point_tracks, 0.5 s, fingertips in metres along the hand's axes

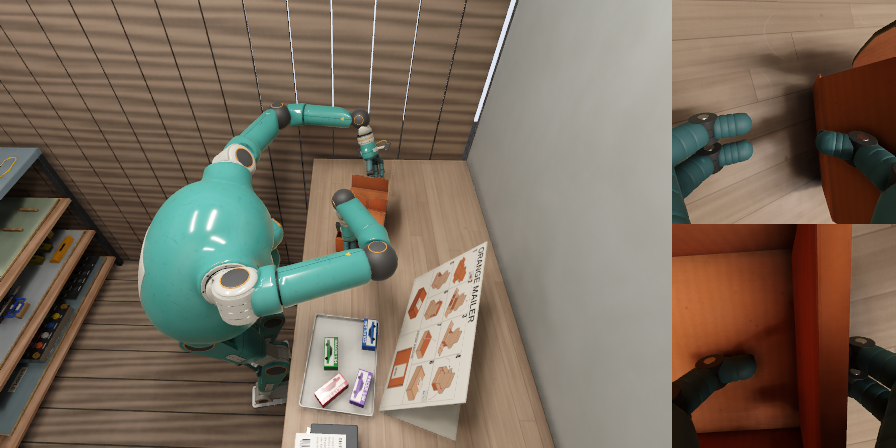R 68 91 1285, 19 69 70, -23 72 -65, 40, tips 0 -29 129, 12 29 131, -12 28 130. L 158 -166 1408, 30 90 31, -34 41 -85, 46, tips 0 32 129, 12 -31 131, -12 -31 131. Base. Camera 1030, -1 -66 -75
0: (349.0, 225.5, 1.201)
1: (356.4, 242.6, 1.304)
2: (353.0, 256.0, 1.265)
3 thumb: (0.000, -0.029, 0.129)
4 index: (0.012, 0.029, 0.131)
5 middle: (-0.012, 0.028, 0.130)
10: (367.8, 148.6, 1.371)
11: (374.5, 181.8, 1.380)
12: (378.7, 176.5, 1.436)
13 thumb: (0.000, 0.032, 0.129)
14 index: (0.012, -0.031, 0.131)
15 middle: (-0.012, -0.031, 0.131)
base: (0.000, 0.000, 0.000)

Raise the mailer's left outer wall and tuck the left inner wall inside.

0: (348.6, 227.3, 1.210)
1: (356.2, 243.9, 1.315)
2: (352.4, 259.0, 1.269)
3 thumb: (0.000, -0.037, 0.134)
4 index: (0.012, 0.028, 0.131)
5 middle: (-0.012, 0.030, 0.132)
10: (366.0, 162.1, 1.329)
11: (375.8, 195.5, 1.337)
12: (380.6, 189.0, 1.391)
13 thumb: (0.000, 0.032, 0.130)
